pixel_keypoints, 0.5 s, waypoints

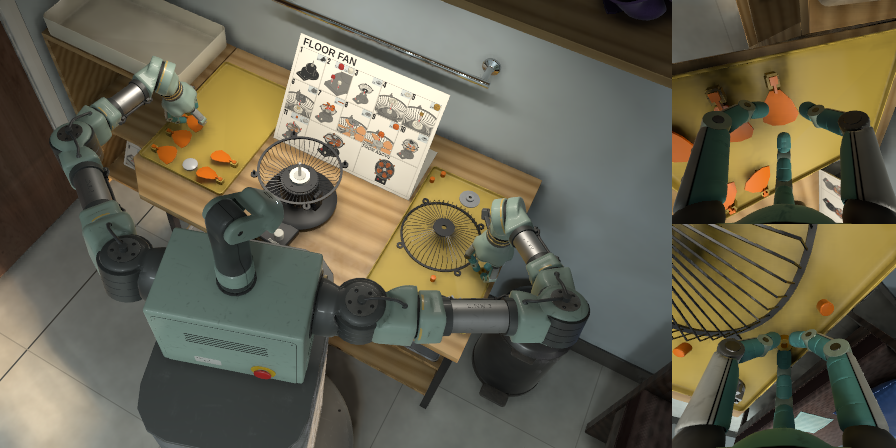R 362 112 1580, -5 55 84, 92 36 -18, 12, tips 0 -13 146, 13 8 146, -12 7 146. L -395 -300 1766, 12 24 96, 13 -97 22, 41, tips 0 28 147, 25 -14 146, -24 -14 146. Base. Camera 2167, 5 -54 -84

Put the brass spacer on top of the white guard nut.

R660521487643557487651562488t500509496i489494494m511494495 L341309500359323500355350501t500500500i500500500m500500500 B500500500
